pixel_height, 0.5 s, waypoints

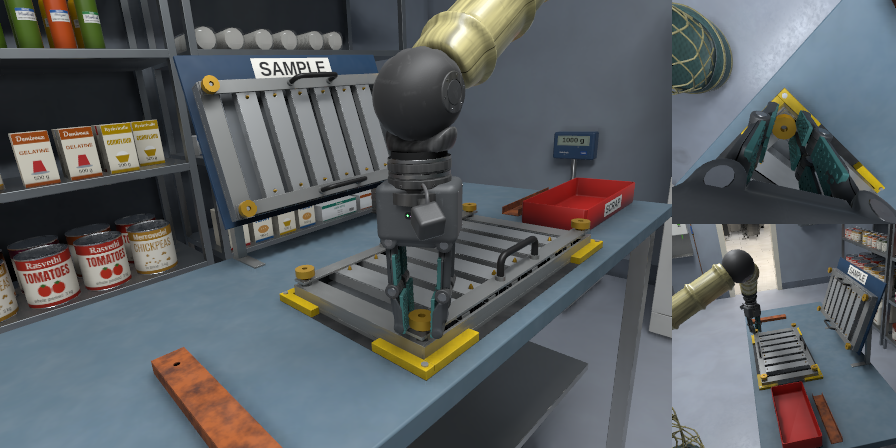R 77 234 421, -1 100 -1, -93 -1 37, 26. Base. Camera 295, -2 29 96, 100 8 0

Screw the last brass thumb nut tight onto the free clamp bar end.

R421309060499628499494 B500500500
